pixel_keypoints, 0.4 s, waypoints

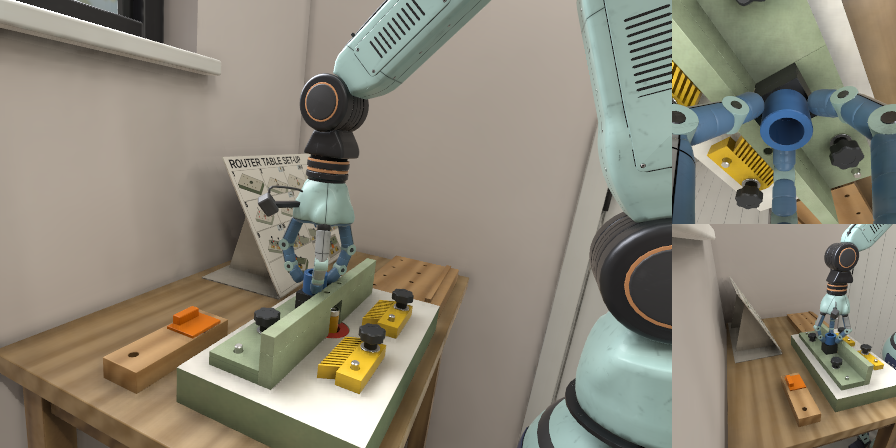R -30 81 600, -12 97 23, -9 -24 97, 37, tips 0 -25 145, 24 14 146, -23 14 145. Base. Camera 312, 10 -97 -23

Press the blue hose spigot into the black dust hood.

R489463501481599466479563530t500476501i510506500m478512501 B500500500
